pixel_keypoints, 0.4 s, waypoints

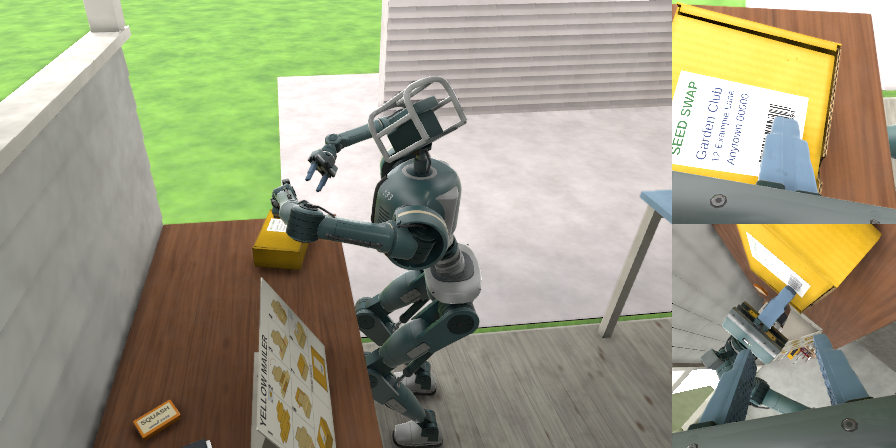R -80 -148 1825, -33 77 -54, 61 61 50, 50. L -142 -8 1745, 9 38 92, 99 6 -12, 0. Base. Camera 1839, 0 -83 -56

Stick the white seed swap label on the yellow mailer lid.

R489404501471428501483447500 L452479504461499504456499504 B500500500
